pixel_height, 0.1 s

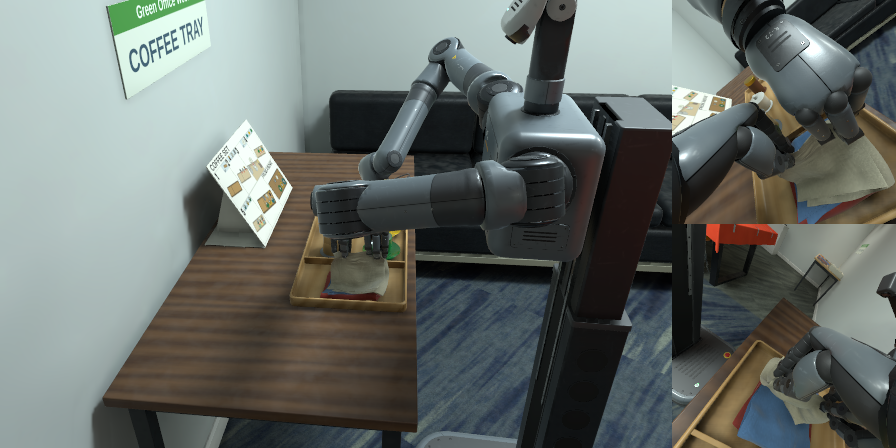R 105 753 1196, 5 100 -1, -12 0 -99, 2, tips 16 36 124, 24 51 125, 6 58 126, -13 49 122. L 10 753 1207, 5 100 -2, -12 -1 -99, 0, tips 17 -35 124, 24 -49 125, 6 -55 124, -13 -47 121. Base. Camera 868, -1 49 87, 100 2 0

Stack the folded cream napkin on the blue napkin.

R381253100500500500498t502512497i499492497m500494497r500499499 L344251101500500500499t501489496i500508497m500500500r500500500 B500500500
